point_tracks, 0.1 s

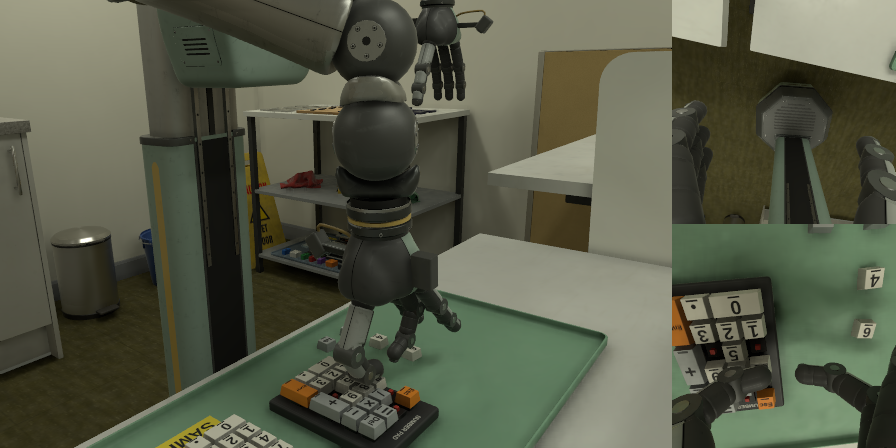R 50 144 567, 6 95 31, 63 -28 72, 18, tips 0 -19 130, 23 98 133, 0 17 130, -23 101 131. L 178 -235 1015, 2 96 27, -53 24 -81, 126, tips 0 76 145, 23 -74 147, 0 -74 147, -23 -74 147. Base. Camera 327, -2 -96 -27
0: (379.9, 255.5, 0.529)
1: (373.7, 374.9, 0.553)
2: (395.1, 357.2, 0.581)
3: (0.000, -0.019, 0.130)
4: (0.023, 0.098, 0.133)
5: (0.000, 0.017, 0.130)
6: (-0.023, 0.101, 0.131)
10: (435.7, 22.9, 0.982)
11: (417.1, 95.4, 0.955)
12: (448.3, 91.2, 1.074)
13: (0.000, 0.076, 0.145)
14: (0.023, -0.074, 0.147)
15: (0.000, -0.074, 0.147)
16: (-0.023, -0.074, 0.147)
base: (0.000, 0.000, 0.000)

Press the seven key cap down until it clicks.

0: (392.1, 239.6, 0.553)
1: (384.0, 355.1, 0.576)
2: (405.6, 339.3, 0.604)
3: (0.000, -0.020, 0.131)
4: (0.023, 0.102, 0.129)
6: (-0.023, 0.103, 0.129)
10: (435.7, 22.7, 0.982)
11: (417.1, 95.2, 0.955)
12: (448.3, 91.0, 1.074)
